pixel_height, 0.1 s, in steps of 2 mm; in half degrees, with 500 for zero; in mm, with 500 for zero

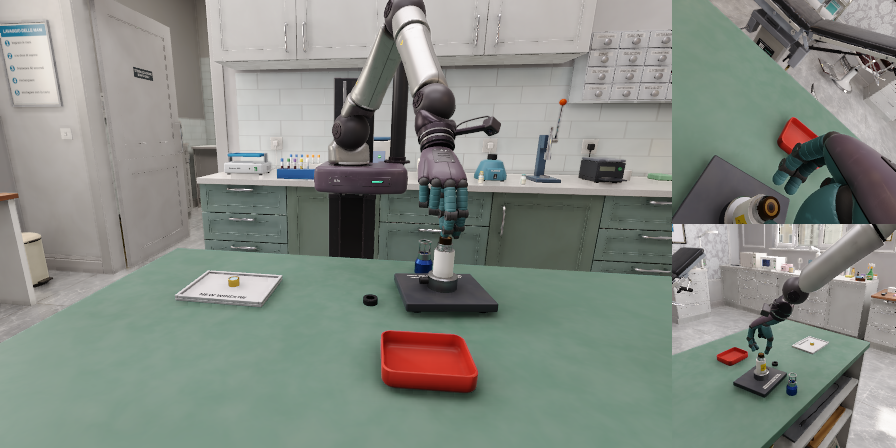R 192 157 599, 0 100 0, -6 0 -100, 32, tips 15 24 124, 24 71 125, 6 70 125, -10 40 65, -21 39 59. Camera 1131, 0 25 97, 100 -1 0

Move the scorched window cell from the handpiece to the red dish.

R446232481500500500498t500500500i500500500m500500500r500500500l500500500
